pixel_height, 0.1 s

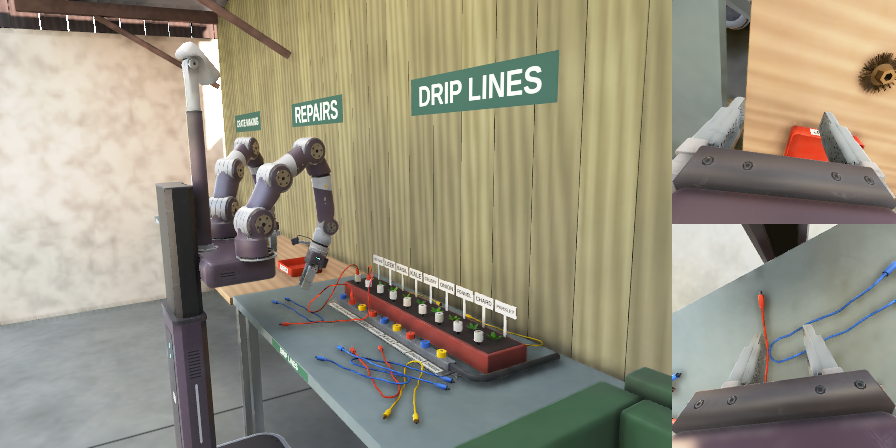R -130 508 1716, -40 91 -13, -21 5 98, 47. L -320 481 2230, 0 100 0, -46 0 89, 94. Base. Camera 636, -1 17 99, 100 4 0

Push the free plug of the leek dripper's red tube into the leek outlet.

R301289110498504517500 L269246155500500500500 B500500500
